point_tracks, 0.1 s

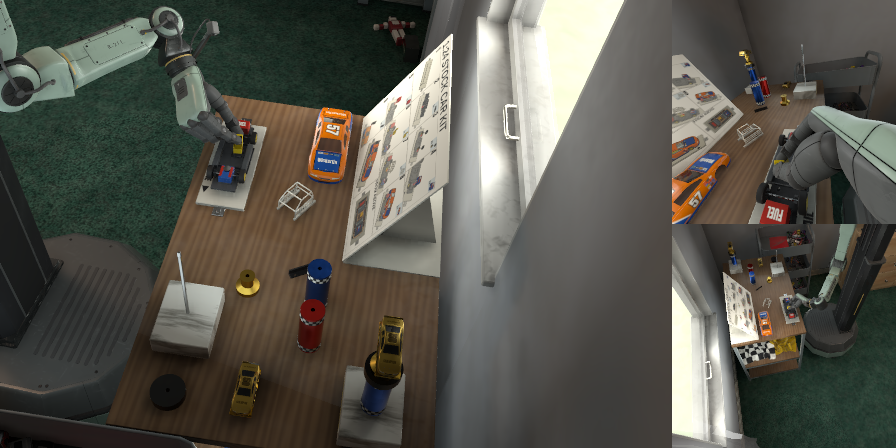R -213 -186 1430, 64 57 52, -15 76 -63, 0, tips 20 46 148, 22 65 150, 8 54 76, -13 51 68. Camera 1850, 9 -63 -77
0: (191.2, 96.5, 1.367)
1: (235.1, 131.1, 1.436)
2: (232.7, 137.5, 1.423)
3: (0.020, 0.046, 0.148)
4: (0.022, 0.065, 0.150)
5: (0.008, 0.054, 0.076)
6: (-0.013, 0.051, 0.068)

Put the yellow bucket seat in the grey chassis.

0: (193.7, 94.2, 1.369)
1: (235.8, 131.3, 1.437)
2: (233.2, 137.4, 1.424)
3: (0.022, 0.058, 0.144)
4: (0.024, 0.055, 0.146)
